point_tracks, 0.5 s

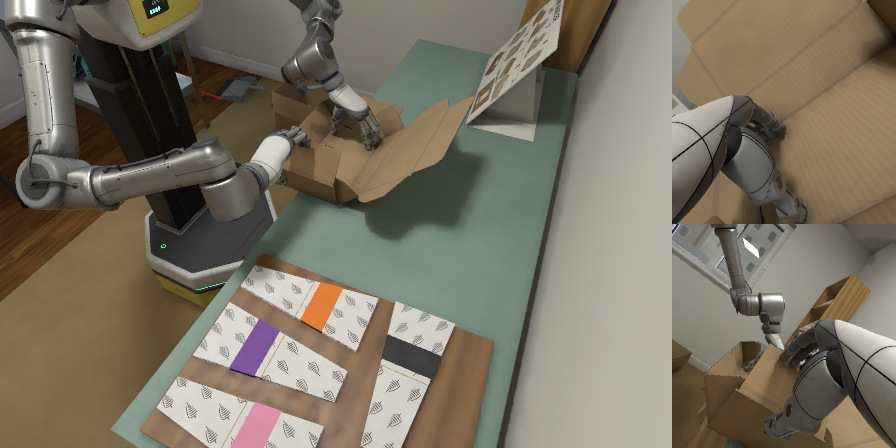R -106 -143 914, 30 6 95, 36 -93 -5, 74, tips 11 6 134, 25 96 136, 7 96 135, -11 97 131. L 42 -239 1130, 1 65 76, -89 -35 30, 96, tips 10 4 134, 25 -109 136, 6 -108 134, -11 -110 131. Base. Camera 1525, 0 -65 -76
0: (263.4, 146.9, 0.799)
1: (280.8, 179.2, 0.916)
2: (295.6, 140.0, 0.911)
3: (0.011, 0.006, 0.134)
4: (0.025, 0.096, 0.136)
5: (0.007, 0.096, 0.135)
6: (-0.011, 0.097, 0.131)
10: (351.0, 99.5, 1.038)
11: (331.6, 131.6, 1.147)
12: (369.0, 143.3, 1.112)
13: (0.010, 0.004, 0.134)
14: (0.025, -0.109, 0.136)
15: (0.006, -0.108, 0.134)
16: (-0.011, -0.110, 0.131)
base: (0.000, 0.000, 0.000)

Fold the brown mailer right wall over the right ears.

0: (263.7, 146.9, 0.800)
1: (281.1, 179.0, 0.917)
2: (295.8, 140.0, 0.912)
3: (0.012, 0.006, 0.134)
10: (352.6, 85.1, 1.013)
11: (331.0, 118.8, 1.122)
12: (371.9, 131.2, 1.086)
13: (0.006, 0.027, 0.124)
14: (0.025, -0.133, 0.122)
15: (0.006, -0.130, 0.122)
16: (-0.011, -0.131, 0.118)
